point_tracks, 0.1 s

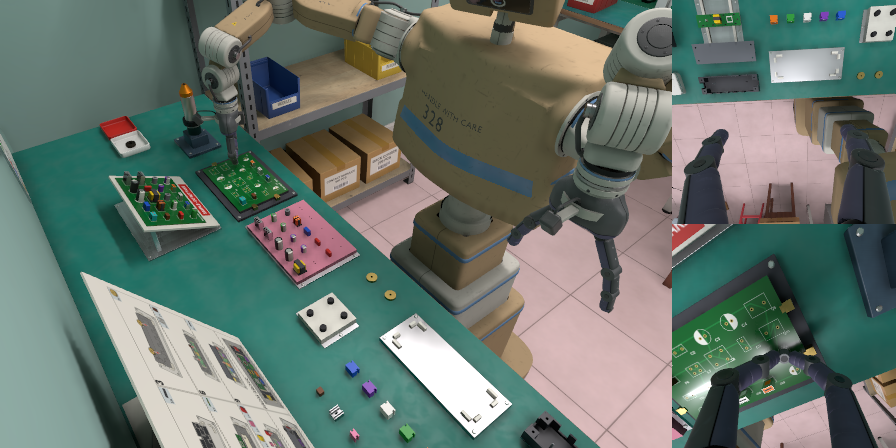R -274 -181 1296, 0 73 68, -11 -68 73, 8, tips 0 -12 145, 0 12 146. L 308 61 663, 0 73 68, -59 -55 59, 126, tips 0 75 146, 0 -74 147. Base. Camera 787, 0 -73 -68
0: (227.1, 117.0, 1.214)
1: (233.7, 159.1, 1.286)
2: (234.1, 153.2, 1.306)
3: (0.000, -0.012, 0.145)
4: (0.000, 0.012, 0.146)
10: (588.9, 200.9, 0.581)
11: (514.8, 237.0, 0.706)
12: (606.3, 301.1, 0.620)
13: (0.000, 0.075, 0.146)
14: (0.000, -0.074, 0.147)
base: (0.000, 0.000, 0.000)

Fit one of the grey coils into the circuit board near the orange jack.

0: (227.3, 117.9, 1.216)
1: (233.9, 159.0, 1.291)
2: (234.2, 154.8, 1.305)
3: (0.000, -0.005, 0.142)
4: (0.000, 0.001, 0.141)
10: (588.6, 201.0, 0.581)
11: (514.5, 237.1, 0.706)
12: (606.0, 301.3, 0.620)
